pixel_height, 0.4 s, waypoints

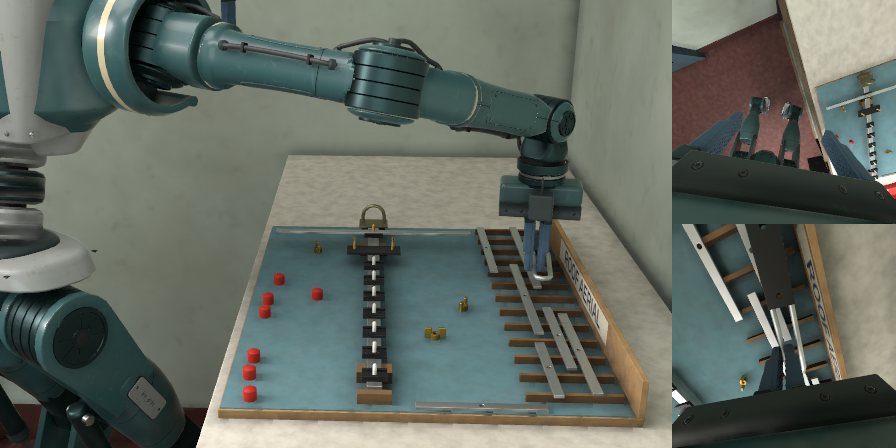R 286 497 1201, 0 100 -1, 98 0 -17, 6. L -226 227 1535, 0 100 0, 82 0 -57, 110. Base. Camera 564, 0 34 94, 100 0 0

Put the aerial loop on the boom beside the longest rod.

R466239085501548500494 L200035337 B500500500
